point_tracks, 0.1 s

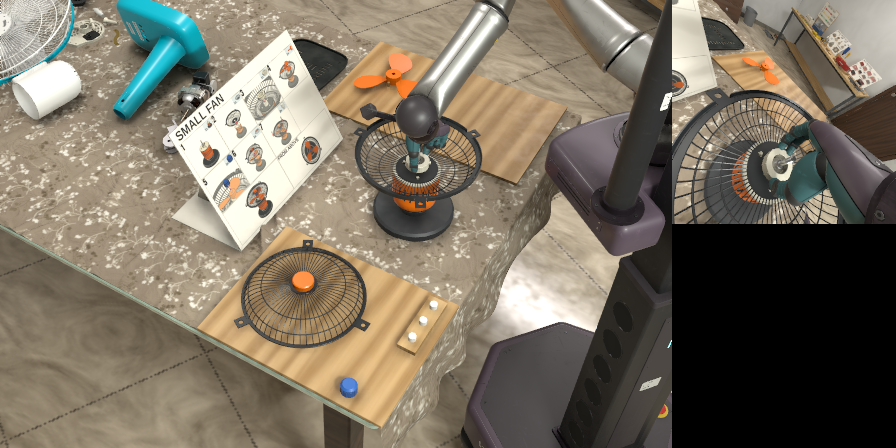R 172 -138 1790, 0 68 73, 34 -69 64, 41, tips 14 18 124, 24 74 125, 6 74 125, -10 43 56, -22 42 51. Base. Camera 1391, -1 -68 -74
0: (421.3, 112.7, 1.702)
1: (413.1, 166.5, 1.770)
2: (421.2, 147.8, 1.809)
3: (0.014, 0.018, 0.124)
4: (0.024, 0.074, 0.125)
5: (0.006, 0.074, 0.125)
6: (-0.010, 0.043, 0.056)
7: (-0.022, 0.042, 0.051)
base: (0.000, 0.000, 0.000)

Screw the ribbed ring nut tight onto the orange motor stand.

0: (420.7, 113.8, 1.702)
1: (408.3, 162.7, 1.781)
2: (424.8, 153.5, 1.800)
3: (0.019, 0.040, 0.119)
4: (0.022, 0.064, 0.123)
5: (0.006, 0.064, 0.123)
7: (-0.021, 0.041, 0.051)
